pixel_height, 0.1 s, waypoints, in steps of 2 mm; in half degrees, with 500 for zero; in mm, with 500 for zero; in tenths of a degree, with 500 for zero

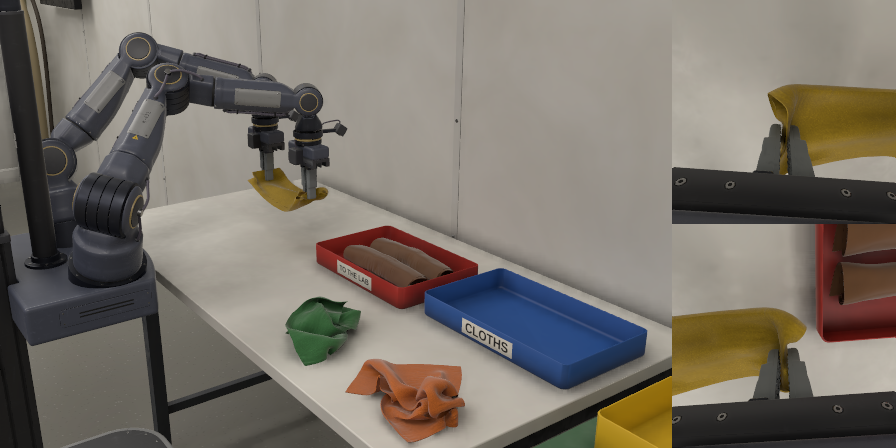R -74 551 1817, -1 100 0, 56 0 -83, 8. L -188 551 1984, -1 100 0, 55 0 -83, 7. Base. Camera 1504, -1 33 94, 100 2 0

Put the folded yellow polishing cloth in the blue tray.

R321192478501500500499 L278174478499500499499 B500500500
